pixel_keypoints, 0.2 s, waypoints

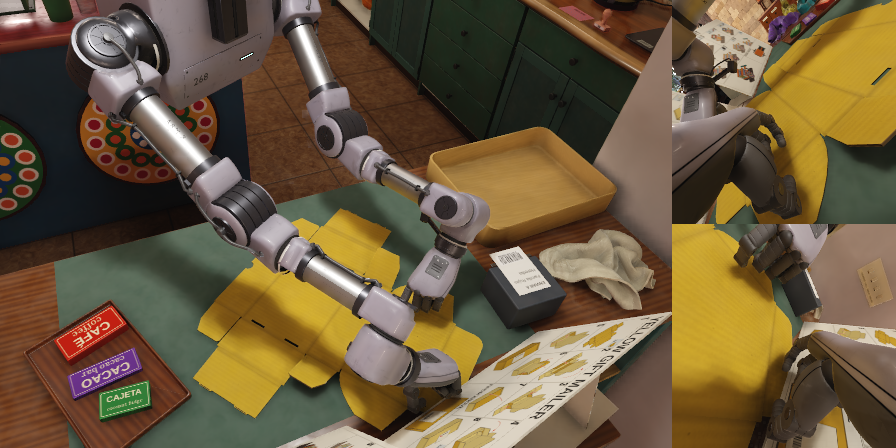R 179 314 926, 24 85 48, 79 -45 41, 24, tips 16 19 109, 23 73 110, 5 44 74, -11 40 66, -27 37 59. L 174 168 1072, -1 73 69, 64 -52 56, 24, tips 16 -19 109, 23 -74 111, 5 -43 75, -11 -40 66, -27 -38 60. Base. Camera 888, 5 -69 -72

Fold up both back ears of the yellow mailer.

R583688510586766514600747511t500500500i500500500m500500500r500500500l500500500 L586566508583615505574631509t500499500i500500499m500500501r500500501l500500500 B500500500
